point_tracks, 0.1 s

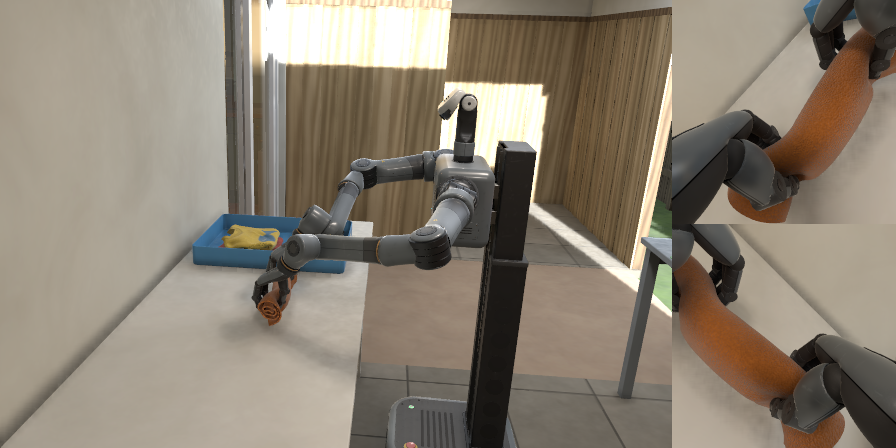R -165 179 1841, 0 96 29, -99 4 -13, 15, tips 18 34 122, 25 65 124, 6 66 124, -14 62 121. L -179 233 1683, 1 96 29, 92 11 -38, 18, tips 18 -32 123, 25 -66 124, 6 -67 124, -14 -63 121. Base. Camera 1605, 3 -95 -30
0: (281.5, 243.6, 1.807)
1: (288.1, 279.5, 1.844)
2: (276.9, 280.1, 1.839)
3: (0.018, 0.034, 0.122)
4: (0.025, 0.065, 0.124)
5: (0.006, 0.066, 0.124)
6: (-0.014, 0.062, 0.121)
10: (271.0, 264.9, 1.648)
11: (278.5, 305.0, 1.676)
12: (266.8, 302.9, 1.691)
13: (0.018, -0.032, 0.123)
14: (0.025, -0.066, 0.124)
15: (0.006, -0.067, 0.124)
16: (-0.014, -0.063, 0.121)
base: (0.000, 0.000, 0.000)

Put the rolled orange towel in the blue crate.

0: (280.8, 236.4, 1.814)
1: (285.6, 272.4, 1.849)
2: (279.2, 272.8, 1.847)
3: (0.018, 0.041, 0.120)
4: (0.025, 0.060, 0.123)
5: (0.006, 0.063, 0.123)
10: (270.1, 256.6, 1.654)
11: (275.8, 296.2, 1.685)
12: (268.9, 295.1, 1.693)
13: (0.018, -0.039, 0.121)
14: (0.025, -0.060, 0.123)
15: (0.006, -0.064, 0.124)
16: (-0.014, -0.061, 0.121)
